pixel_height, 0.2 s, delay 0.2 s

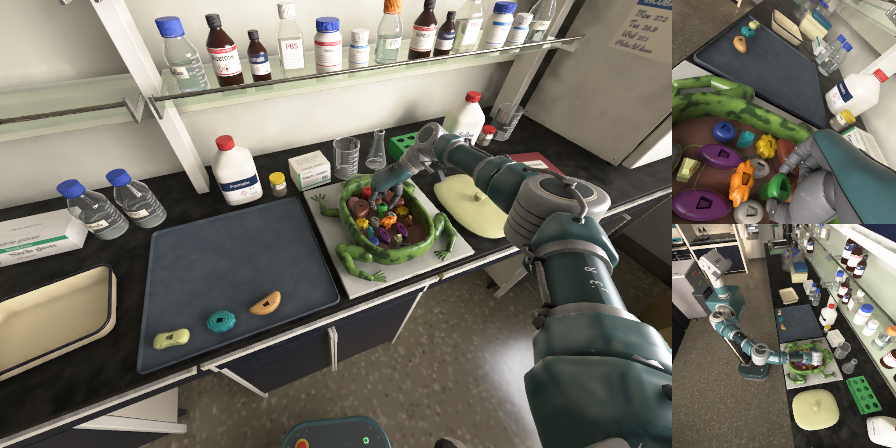R 134 537 528, -1 100 -1, -100 -1 -9, 17, tips 15 25 124, 15 69 126, 6 44 65, -10 42 58, -22 41 53. Base. Head -5 49. Camera 605, 0 76 65, 100 0 0

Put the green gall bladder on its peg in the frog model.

R381207058500500500485t500506499i501494499m500500500r500500500l500500500 B500500500
